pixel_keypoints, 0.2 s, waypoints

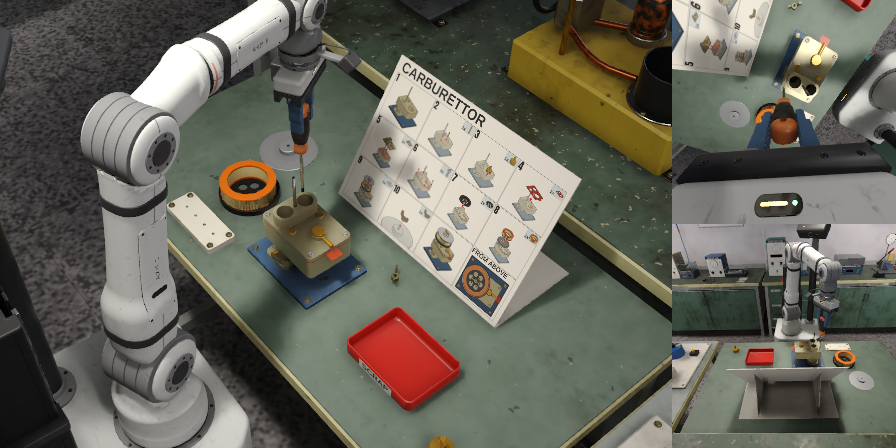R -57 -174 1540, 0 69 73, -35 68 -64, 31. Base. Camera 1292, 0 -68 -73

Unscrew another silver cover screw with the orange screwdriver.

R462257500469340493460349508 B500500500
